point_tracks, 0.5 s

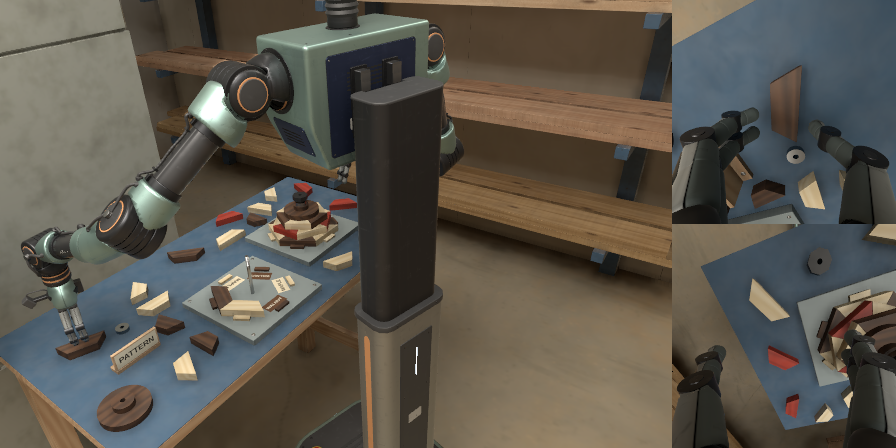R 77 -169 1683, 6 86 50, -78 35 -52, 126, tips 0 -75 146, 12 74 147, -12 74 147. L -622 254 1263, 6 86 51, -47 -42 77, 55, tips 0 36 145, 12 -35 147, -12 -35 147. Base. Camera 883, -6 -86 -50
0: (357.6, 134.9, 1.624)
1: (375.8, 163.7, 1.721)
2: (341.3, 177.2, 1.646)
3: (0.000, -0.075, 0.146)
4: (0.012, 0.074, 0.147)
5: (-0.012, 0.074, 0.147)
10: (61.1, 288.6, 1.203)
11: (75.8, 319.5, 1.292)
12: (78.7, 337.3, 1.234)
13: (0.000, 0.036, 0.145)
14: (0.012, -0.035, 0.147)
15: (-0.012, -0.035, 0.147)
base: (0.000, 0.000, 0.000)

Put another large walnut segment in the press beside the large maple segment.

0: (357.9, 134.9, 1.623)
1: (376.0, 163.8, 1.721)
2: (341.5, 177.2, 1.645)
10: (57.9, 289.3, 1.202)
11: (71.6, 320.4, 1.291)
12: (75.8, 338.0, 1.234)
13: (0.000, 0.037, 0.145)
14: (0.012, -0.036, 0.147)
15: (-0.012, -0.036, 0.147)
